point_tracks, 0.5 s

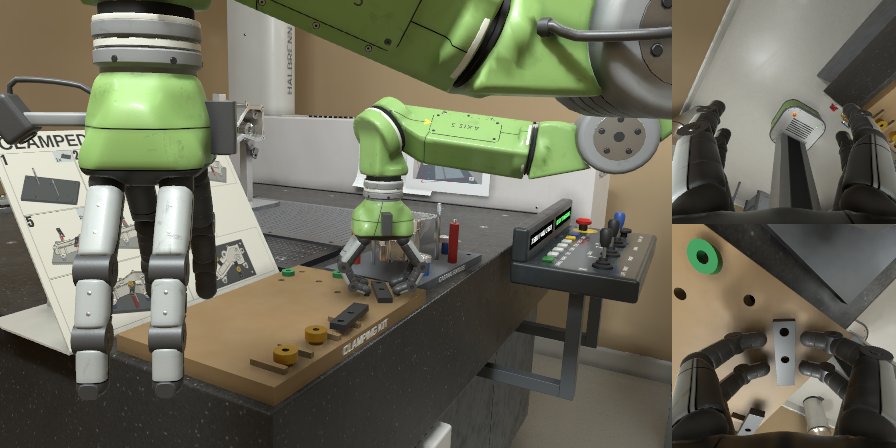R 69 107 898, -1 98 20, 100 0 6, 32, tips 19 -24 130, 18 24 130, -18 24 131, -18 -24 131. L -110 59 363, -2 98 20, -9 -20 98, 126, tips 18 74 147, 18 -74 147, -18 -74 147, -18 74 147. Base. Camera 1157, 2 -98 -20
0: (381.4, 216.3, 0.874)
1: (362.6, 292.1, 0.896)
2: (395.7, 291.9, 0.899)
3: (0.019, -0.024, 0.130)
4: (0.018, 0.024, 0.130)
5: (-0.018, 0.024, 0.131)
6: (-0.018, -0.024, 0.131)
10: (151.1, 123.1, 0.338)
11: (180.2, 281.6, 0.434)
12: (129.9, 368.7, 0.291)
13: (0.018, 0.074, 0.147)
14: (0.018, -0.074, 0.147)
15: (-0.018, -0.074, 0.147)
16: (-0.018, 0.074, 0.147)
base: (0.000, 0.000, 0.000)

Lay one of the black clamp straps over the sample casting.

0: (382.0, 219.3, 0.874)
1: (367.5, 294.9, 0.897)
2: (391.6, 294.8, 0.900)
3: (0.019, -0.018, 0.130)
4: (0.018, 0.015, 0.130)
5: (-0.018, 0.015, 0.130)
6: (-0.018, -0.015, 0.130)
10: (151.4, 123.0, 0.338)
11: (180.5, 281.6, 0.434)
12: (130.3, 368.6, 0.291)
